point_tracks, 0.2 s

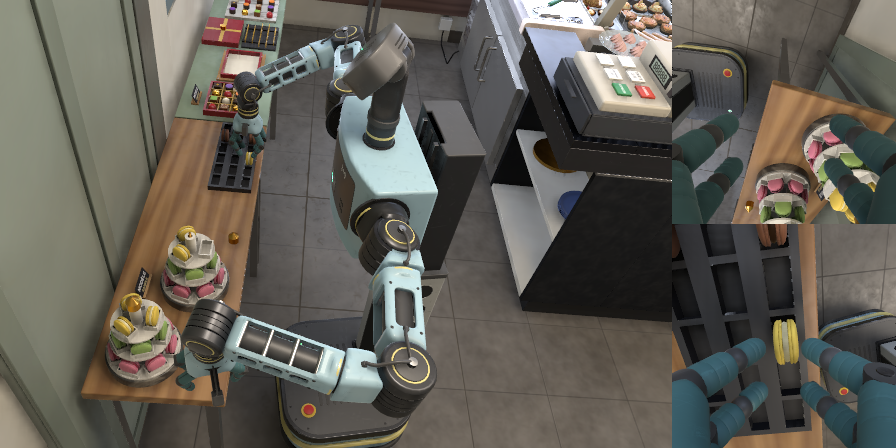R -267 -227 1730, -11 68 73, 99 16 0, 24, tips 19 -20 131, 19 20 131, -19 21 131, -19 -20 132. L -227 269 1037, -17 51 84, -95 13 -27, 63, tips 19 40 131, 19 -40 131, -19 -40 131, -19 40 131. Base. Camera 1203, 11 -68 -73
0: (247.2, 116.2, 1.643)
1: (240.0, 147.2, 1.730)
2: (254.4, 149.5, 1.730)
3: (0.019, -0.020, 0.131)
4: (0.019, 0.020, 0.131)
5: (-0.019, 0.021, 0.131)
6: (-0.019, -0.020, 0.132)
10: (209.3, 348.7, 0.936)
11: (187.0, 374.9, 1.025)
12: (233.4, 365.9, 1.048)
13: (0.019, 0.040, 0.131)
14: (0.019, -0.040, 0.131)
15: (-0.019, -0.040, 0.131)
16: (-0.019, 0.040, 0.131)
base: (0.000, 0.000, 0.000)

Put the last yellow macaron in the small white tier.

0: (247.8, 119.5, 1.658)
1: (240.6, 150.1, 1.745)
2: (255.0, 152.3, 1.745)
6: (-0.019, -0.021, 0.131)
10: (209.3, 348.7, 0.936)
11: (187.0, 374.8, 1.026)
12: (233.4, 365.8, 1.048)
